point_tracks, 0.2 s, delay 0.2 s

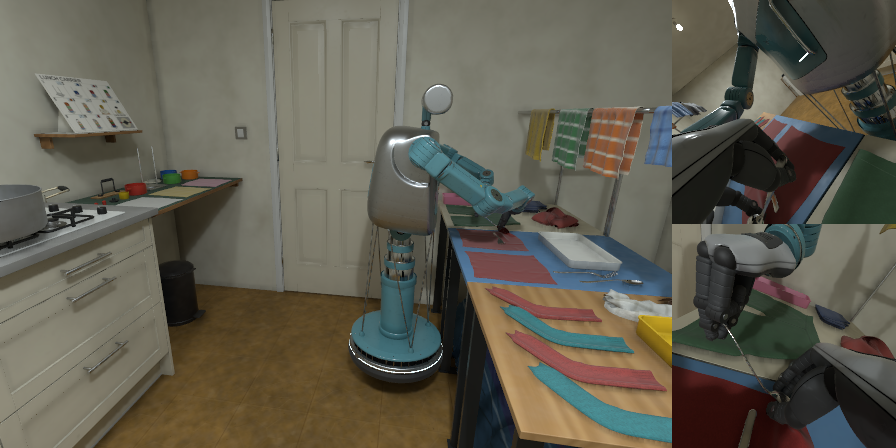R 778 14 1733, -29 86 41, 46 -25 85, 17, tips 15 29 124, 21 58 126, 4 64 125. L 682 -47 1772, -14 99 1, 42 5 90, 0, tips 14 -43 124, 17 -53 125, 6 -45 63. Base. Camera 1322, 0 -96 -29
0: (511.6, 203.5, 1.683)
1: (498.9, 227.0, 1.717)
2: (499.5, 224.9, 1.749)
3: (0.015, 0.029, 0.124)
4: (0.021, 0.058, 0.126)
5: (0.004, 0.064, 0.125)
10: (479.3, 188.8, 1.770)
11: (476.0, 213.5, 1.781)
12: (475.7, 213.2, 1.763)
13: (0.014, -0.043, 0.124)
14: (0.017, -0.053, 0.125)
15: (0.006, -0.045, 0.063)
base: (0.000, 0.000, 0.000)

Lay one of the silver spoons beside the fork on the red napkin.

0: (511.8, 202.4, 1.681)
1: (499.2, 225.5, 1.722)
2: (499.6, 224.3, 1.741)
3: (0.015, 0.037, 0.124)
4: (0.021, 0.051, 0.126)
5: (0.004, 0.056, 0.125)
10: (479.5, 187.8, 1.769)
11: (476.1, 212.5, 1.779)
12: (475.8, 212.2, 1.761)
13: (0.016, -0.051, 0.121)
14: (0.018, -0.045, 0.122)
